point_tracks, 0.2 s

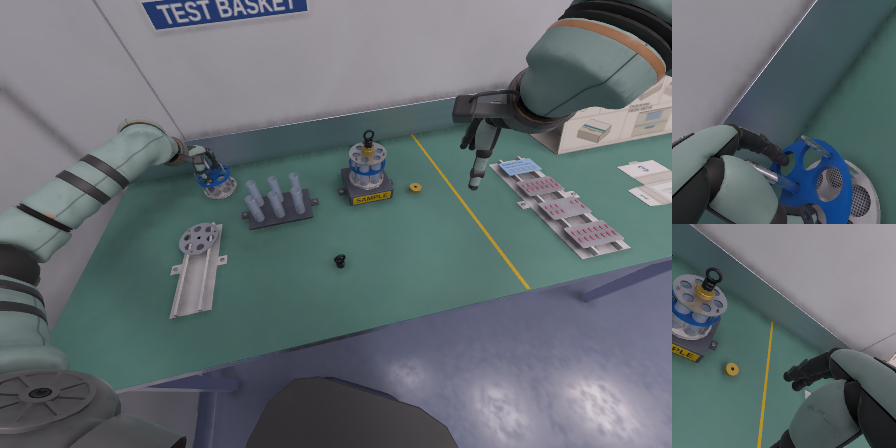R 212 -98 352, 6 60 79, 25 -78 57, 81, tips 13 -10 103, 18 89 104, 3 90 105. L -358 -142 639, 4 57 82, 5 82 -57, 62, tips 15 -19 105, 18 -77 106, 3 -111 99. Base. Camera 464, -6 -60 -80
0: (513.9, 74.6, 0.257)
1: (473.4, 182.5, 0.323)
2: (466.9, 142.5, 0.381)
3: (0.013, -0.010, 0.103)
4: (0.018, 0.089, 0.104)
5: (0.003, 0.090, 0.105)
10: (184.5, 135.8, 0.540)
11: (205.5, 183.6, 0.616)
12: (213.3, 163.4, 0.662)
13: (0.015, -0.019, 0.105)
14: (0.018, -0.077, 0.106)
15: (0.003, -0.111, 0.099)
base: (0.000, 0.000, 0.000)

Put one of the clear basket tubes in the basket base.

0: (514.2, 74.5, 0.256)
1: (473.6, 182.6, 0.323)
2: (467.1, 142.5, 0.381)
10: (179.9, 129.9, 0.525)
11: (202.1, 179.5, 0.601)
12: (210.3, 159.2, 0.647)
13: (0.016, -0.019, 0.105)
